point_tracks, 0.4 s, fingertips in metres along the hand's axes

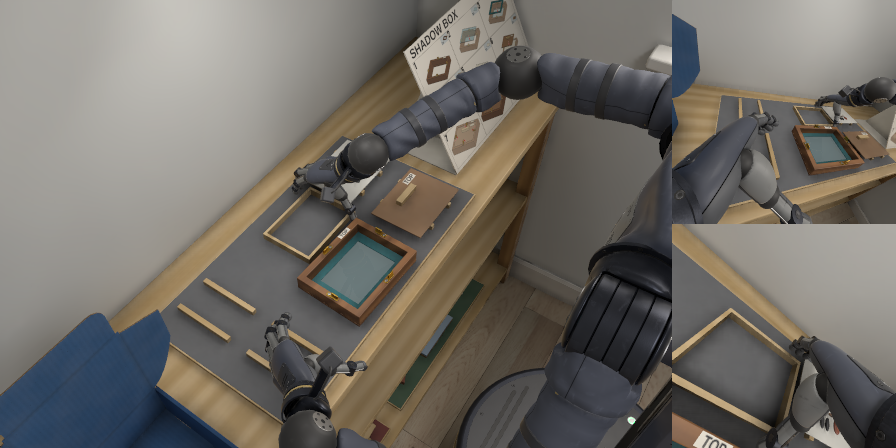R -23 -41 1301, 7 61 79, -81 -43 40, 96, tips 15 -25 115, 21 119 116, 4 120 117, -13 120 113, -29 117 92. L -19 186 984, 50 -15 85, 81 42 -40, 96, tips 15 26 115, 21 -120 115, 5 -120 117, -13 -121 113, -28 -117 93. Camera 1789, -4 -65 -76
0: (319.2, 164.1, 1.207)
1: (346.8, 215.3, 1.278)
2: (302.3, 192.3, 1.324)
3 thumb: (0.015, -0.025, 0.115)
4 index: (0.021, 0.119, 0.116)
5 middle: (0.004, 0.120, 0.117)
6 ring: (-0.013, 0.120, 0.113)
7 little: (-0.029, 0.117, 0.092)
10: (279.4, 366.6, 0.882)
11: (353.3, 358.9, 0.961)
12: (294.1, 322.6, 1.007)
13 thumb: (0.015, 0.026, 0.115)
14 index: (0.021, -0.120, 0.115)
15 middle: (0.005, -0.120, 0.117)
16 ring: (-0.013, -0.121, 0.113)
17 little: (-0.028, -0.117, 0.093)

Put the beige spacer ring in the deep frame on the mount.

0: (319.1, 167.2, 1.213)
1: (346.9, 217.8, 1.284)
2: (302.5, 195.0, 1.331)
4 index: (0.021, 0.120, 0.115)
6 ring: (-0.013, 0.120, 0.114)
10: (279.3, 366.8, 0.882)
11: (353.2, 359.1, 0.961)
12: (294.0, 322.8, 1.007)
15 middle: (0.004, -0.120, 0.117)
